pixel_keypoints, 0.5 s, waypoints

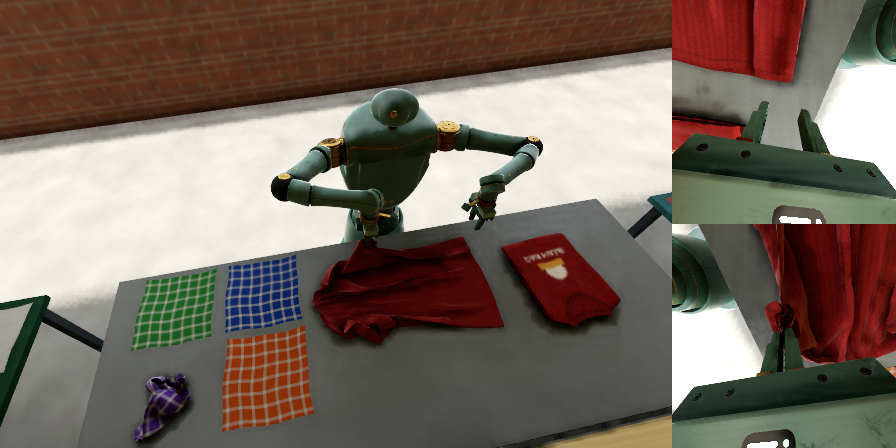R 118 56 1235, 3 62 78, 14 77 -62, 5. L 550 -6 1298, 4 62 79, -18 -77 61, 42. Base. Camera 1955, -4 -62 -78

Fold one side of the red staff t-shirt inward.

R532491500529515503531527497 L651477481637498483644516482 B465500500
